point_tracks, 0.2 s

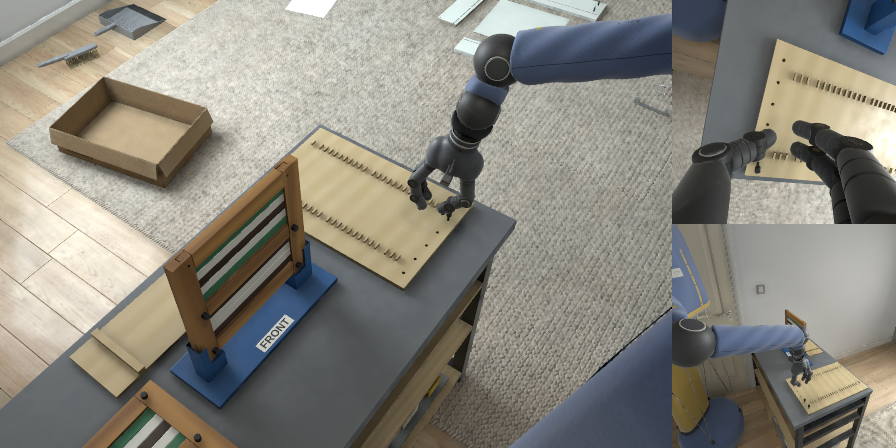R 205 -47 1439, -19 60 77, -89 -44 13, 19, tips 0 -21 177, 15 20 178, -15 20 178. Base. Camera 1189, -2 -65 -76
0: (452.0, 161.6, 1.346)
1: (442.1, 204.5, 1.436)
2: (425.3, 196.4, 1.441)
3: (0.000, -0.021, 0.177)
4: (0.015, 0.020, 0.178)
5: (-0.015, 0.020, 0.178)
base: (0.000, 0.000, 0.000)

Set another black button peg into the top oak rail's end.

0: (455.2, 153.5, 1.369)
1: (453.4, 195.9, 1.460)
2: (435.7, 190.5, 1.467)
3: (0.000, -0.022, 0.177)
